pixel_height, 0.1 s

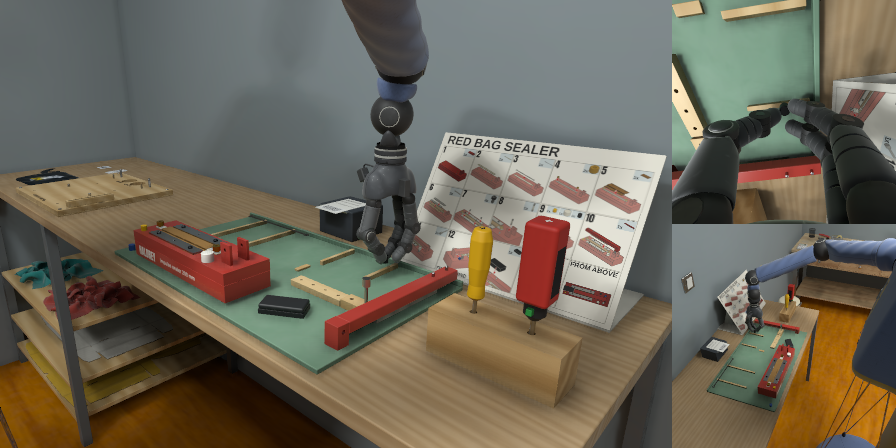R 100 349 922, 0 100 1, 82 0 57, 6, tips 0 -15 176, 15 14 178, -15 13 177. Camera 406, 0 30 95, 100 0 0

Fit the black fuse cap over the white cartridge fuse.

R367246067500456500496t500502499i500497499m500500500
